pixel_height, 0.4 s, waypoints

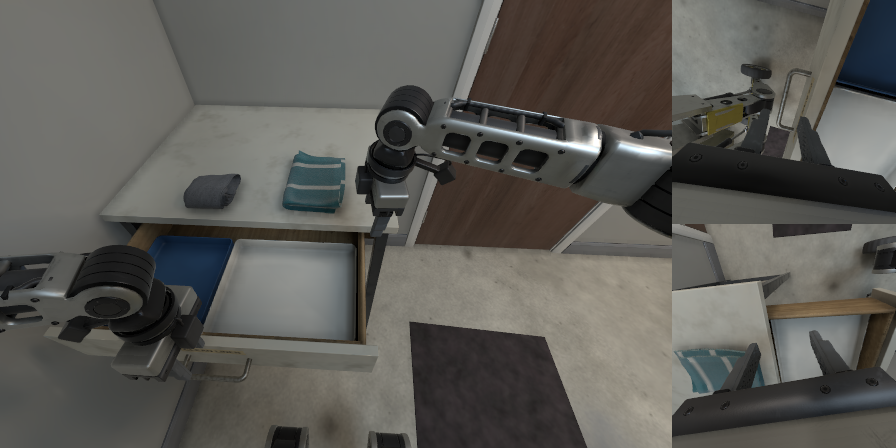R 72 371 351, -7 99 14, 6 15 -99, 66. L -234 460 121, -1 100 -10, 6 10 99, 38. Base. Head 3 49. Camera 588, 0 75 66, 100 0 0

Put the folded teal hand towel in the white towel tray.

R317189199501509511500 L159268190508500499500 B500500500
